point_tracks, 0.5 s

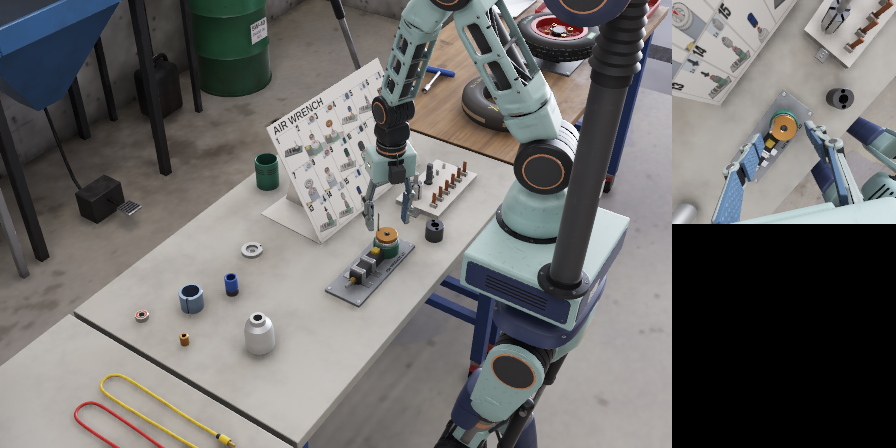R 115 -14 1765, 0 77 63, 96 -19 23, 71. Base. Camera 2029, -1 -78 -63
0: (388.9, 172.6, 1.689)
1: (367.3, 220.4, 1.754)
2: (406.0, 212.7, 1.775)
base: (0.000, 0.000, 0.000)

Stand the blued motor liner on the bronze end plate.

0: (372.9, 160.7, 1.653)
1: (351.7, 209.9, 1.719)
2: (391.3, 202.1, 1.739)
